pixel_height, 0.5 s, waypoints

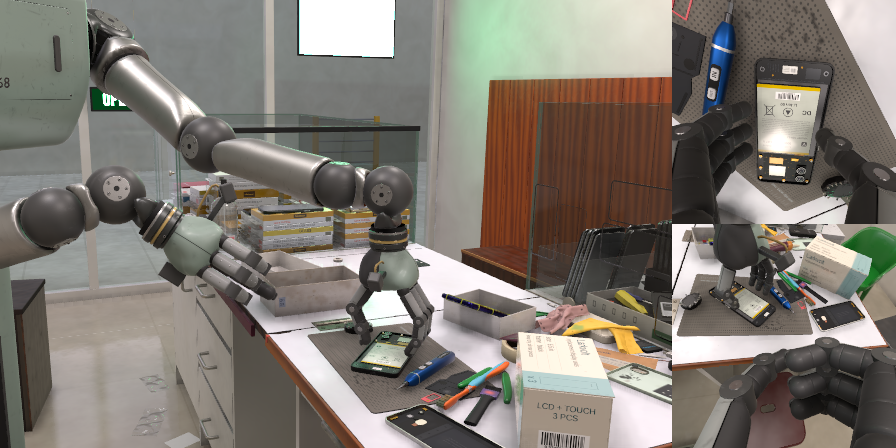R -94 268 856, 81 57 10, 27 -22 -94, 0, tips 0 0 145, 23 11 108, 0 11 108, -23 11 108. L 88 380 970, 4 100 -1, -93 4 37, 61, tips 0 41 145, 23 -39 147, 0 -38 147, -23 -39 146. Camera 417, 0 20 98, 100 -1 0

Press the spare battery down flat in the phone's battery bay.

R264289149t500500500i500500500m500500500r500500500 L395346025499500497501t500500500m500500500r500500500
